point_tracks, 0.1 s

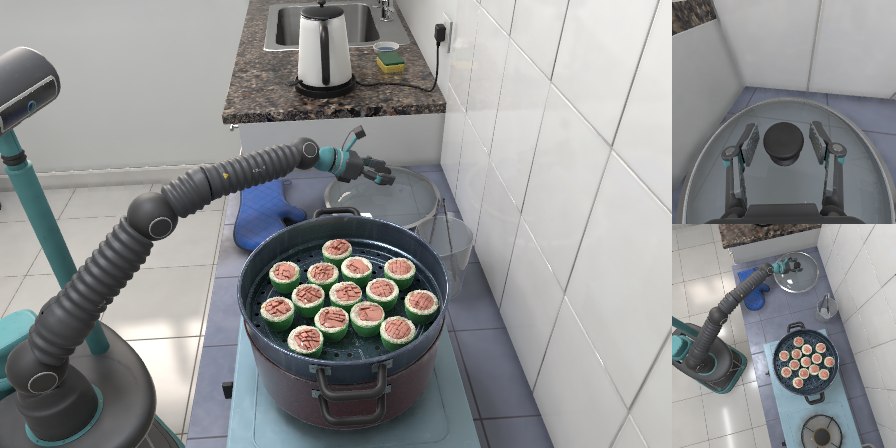R 130 -135 1428, 89 16 42, 26 59 -77, 64. Camera 852, -3 -79 -61
0: (344.2, 162.1, 1.377)
1: (379.5, 163.4, 1.460)
2: (390.1, 179.9, 1.395)

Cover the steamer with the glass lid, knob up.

0: (344.3, 162.1, 1.376)
1: (381.4, 166.2, 1.447)
2: (388.2, 176.8, 1.406)
